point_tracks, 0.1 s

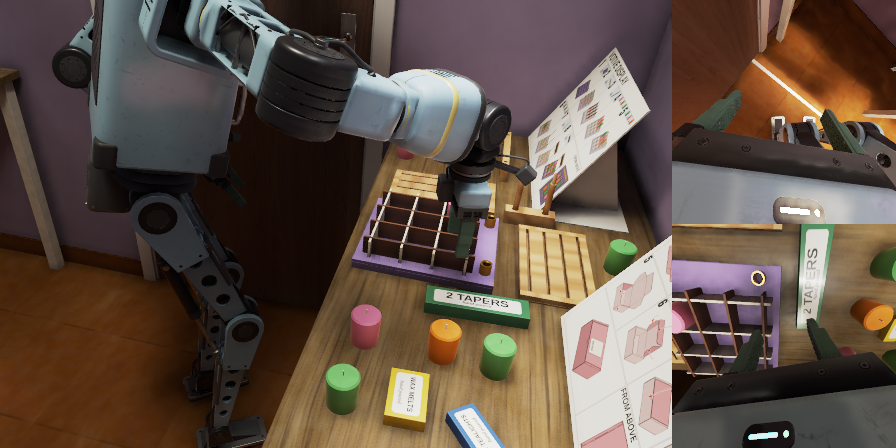R 203 23 948, -2 83 56, 0 56 -83, 61. L -267 -88 1586, 52 69 51, 19 48 -85, 110. Base. Camera 1447, 3 -83 -55
0: (468.3, 173.3, 0.881)
1: (452.9, 223.1, 0.981)
2: (461.8, 251.4, 0.914)
10: (212.3, 159.1, 1.525)
11: (240.4, 201.9, 1.530)
12: (238.2, 181.5, 1.641)
base: (0.000, 0.000, 0.000)

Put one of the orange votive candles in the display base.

0: (466.4, 190.5, 0.838)
1: (448.2, 240.2, 0.939)
2: (461.8, 272.4, 0.870)
